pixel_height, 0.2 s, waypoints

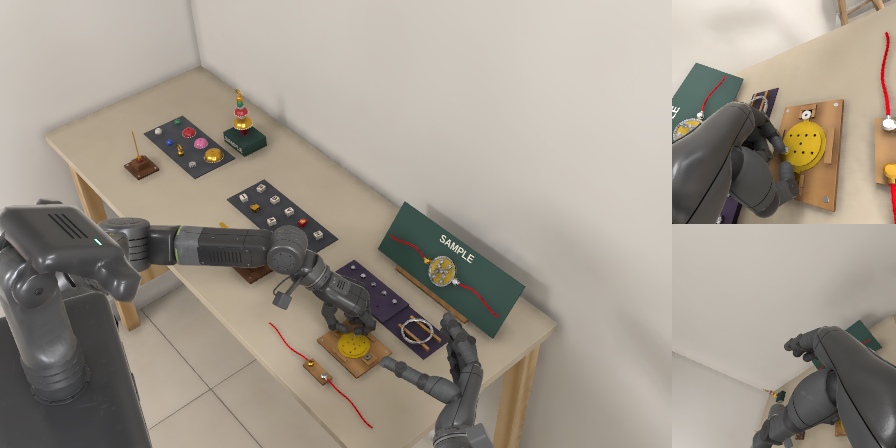R 82 882 706, -63 -17 76, 76 5 64, 96, tips 15 -12 123, 21 106 124, 4 106 125, -13 107 122, -28 104 102. L -17 1216 1000, 9 100 -3, -96 9 27, 4, tips 18 -33 107, 18 -60 106, 7 -43 74, -9 -40 66, -22 -39 59. Camera 1228, -3 68 73, 100 4 0

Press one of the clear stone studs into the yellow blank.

R419342347 L350337000500500501501t500500500i500498502m500500500r500500500l500500500
